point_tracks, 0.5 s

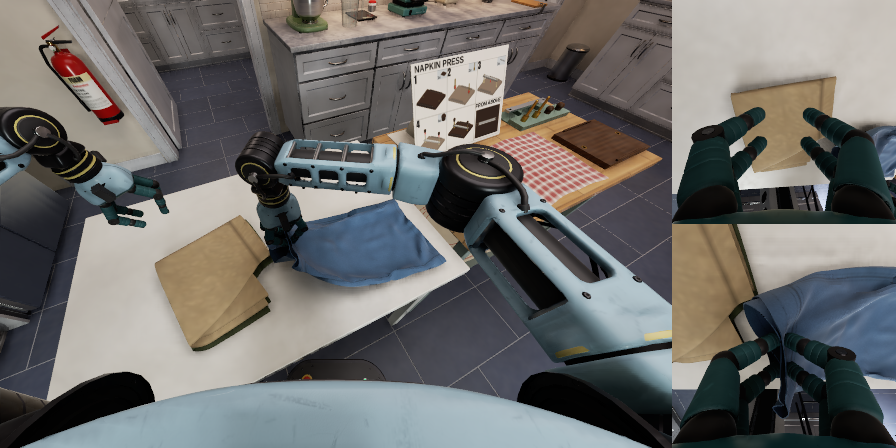R -118 27 540, -1 58 81, 90 -35 25, 0, tips 19 -9 128, 19 6 128, -19 8 128, -19 -9 129. L -435 -30 526, 14 49 86, 81 -56 18, 38, tips 19 27 131, 19 -27 131, -19 -27 131, -19 27 131. Base. Head 0 54. Camera 612, 0 -58 -81
0: (275.4, 201.0, 0.442)
1: (281.8, 235.7, 0.537)
2: (289.8, 232.7, 0.542)
3: (0.019, -0.009, 0.128)
4: (0.019, 0.006, 0.128)
5: (-0.019, 0.008, 0.128)
6: (-0.019, -0.009, 0.129)
10: (94.2, 175.6, 0.423)
11: (160.7, 203.2, 0.531)
12: (136.8, 217.0, 0.521)
13: (0.019, 0.027, 0.131)
14: (0.019, -0.027, 0.131)
15: (-0.019, -0.027, 0.131)
16: (-0.019, 0.027, 0.131)
base: (0.000, 0.000, 0.000)
head: (0.000, 0.949)

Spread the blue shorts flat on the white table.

0: (275.5, 176.7, 0.398)
1: (282.6, 219.1, 0.493)
2: (291.3, 216.1, 0.498)
3: (0.019, 0.009, 0.118)
4: (0.019, -0.021, 0.109)
5: (-0.019, -0.022, 0.108)
6: (-0.019, 0.022, 0.109)
10: (94.2, 175.7, 0.423)
11: (160.7, 203.3, 0.531)
12: (136.8, 217.0, 0.521)
head: (-0.002, 0.948)
